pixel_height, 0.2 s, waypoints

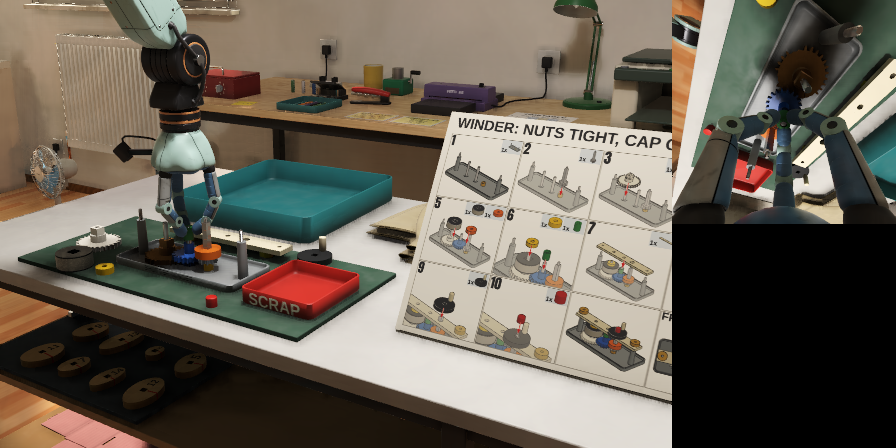R -231 382 1169, 0 100 -1, 54 1 84, 10, tips 0 -14 146, 11 6 146, -12 7 146. Base. Camera 460, 0 31 95, 100 1 0

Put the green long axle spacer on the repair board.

R186213096500500500490t500508496i488495494m510494494
